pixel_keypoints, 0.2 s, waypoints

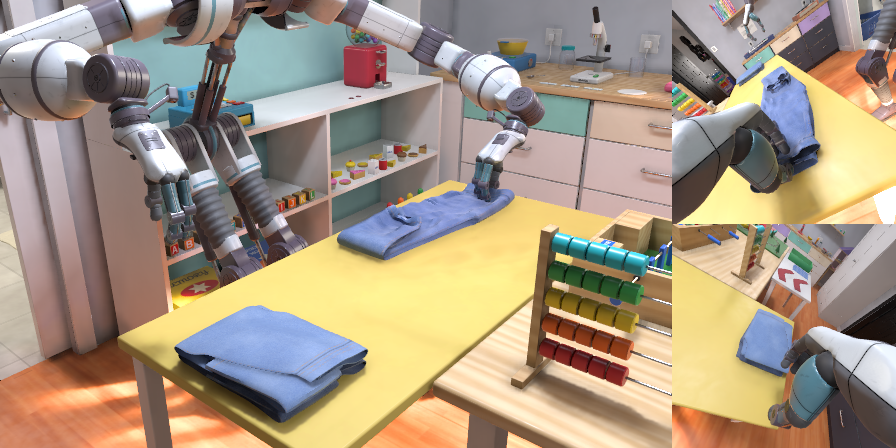R -291 -5 1139, -5 89 45, 62 38 -69, 69, tips 21 14 153, 30 102 154, 6 103 155. L 406 -84 1767, -4 95 32, 65 -22 72, 20, tips 22 -42 151, 30 -79 153, 6 -86 153. Base. Camera 635, -2 -92 -39

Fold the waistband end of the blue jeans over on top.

R327397500321479501345510498t500500500i500500500m500499500 L655388500652452498646455502t500499500i500500500m500504500 B500500500
